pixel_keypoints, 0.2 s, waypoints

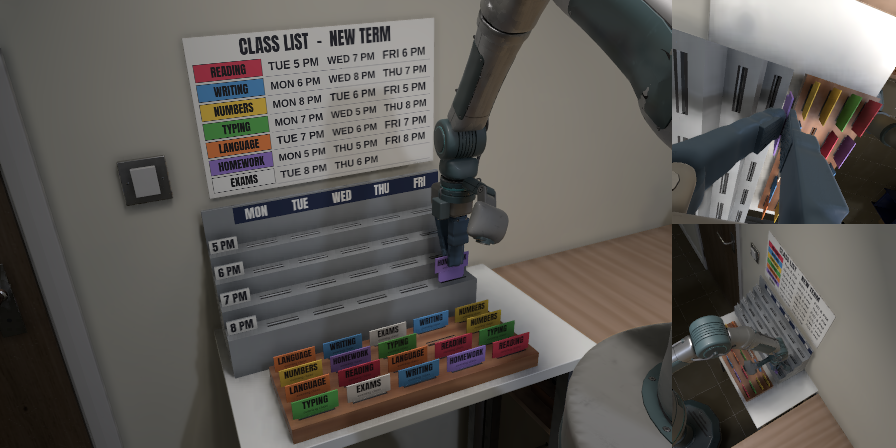R 237 70 1017, 6 91 41, 35 37 -86, 1. Camera 591, -7 -92 -39

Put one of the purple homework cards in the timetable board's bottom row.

R620466521616544519620549524
